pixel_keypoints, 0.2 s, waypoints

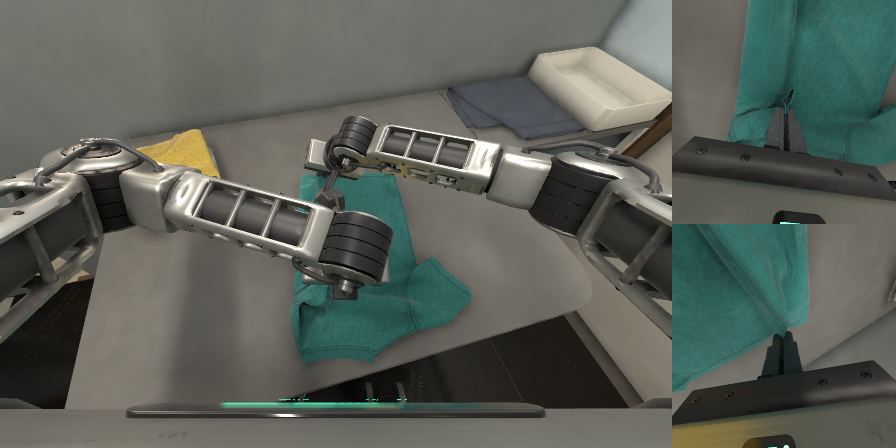R -30 -118 631, -30 4 95, -94 -17 -28, 3. L 4 87 471, -8 30 95, 100 4 7, 4. Base. Head 0 56. Camera 1278, 0 -56 -83

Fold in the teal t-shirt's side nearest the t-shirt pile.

R504402505491424503483421505 L511561513508577510497577511 E500499
